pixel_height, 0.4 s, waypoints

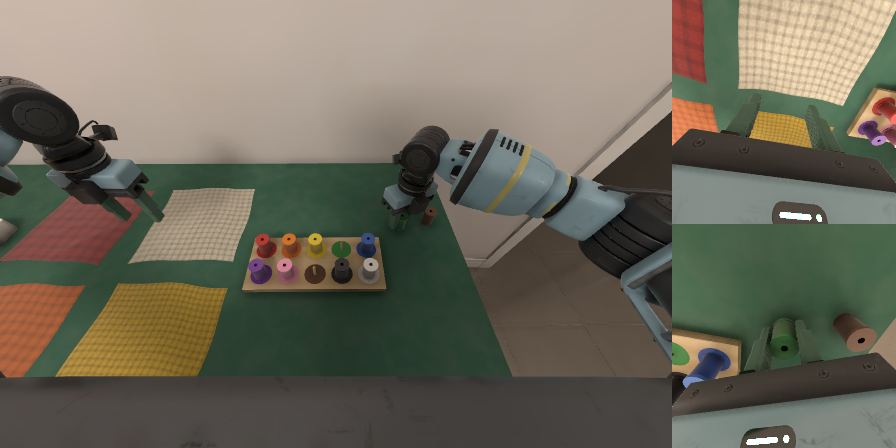R 164 450 362, 0 100 1, 90 0 44, 30. L -400 348 297, -1 100 0, 100 1 -3, 59. Base. Head 0 52. Camera 479, 0 79 62, 100 0 0

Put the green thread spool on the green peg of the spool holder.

R401205092500499500497 L139214131 B500500500
